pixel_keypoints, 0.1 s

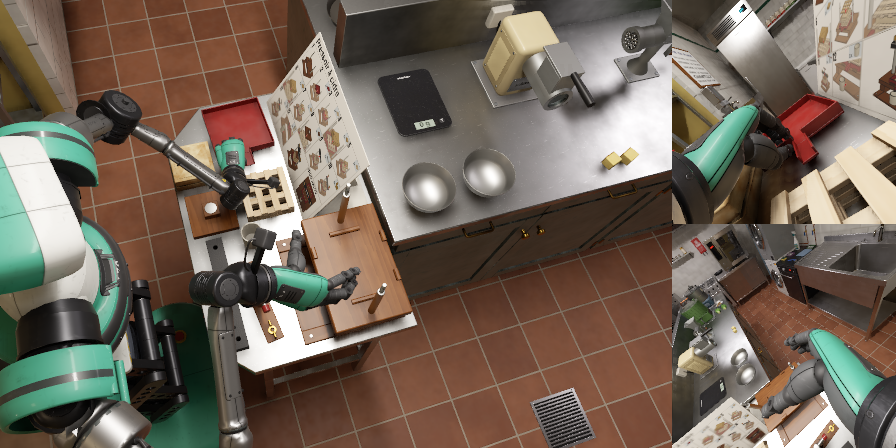R -19 52 956, 29 -44 85, 82 57 2, 96, tips 15 -12 123, 21 106 124, 4 106 125, -13 107 122, -28 104 102. L -277 -201 1609, -15 -12 98, 9 99 13, 0, tips 17 -41 123, 23 -56 126, 5 -53 125, -13 -51 122, -27 -52 109. Base. Camera 1424, 9 -42 -90

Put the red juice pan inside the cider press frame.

R463605499 L401388491402392491401382491t502473486i497517493m500506497r501504498l501502500 B500500500
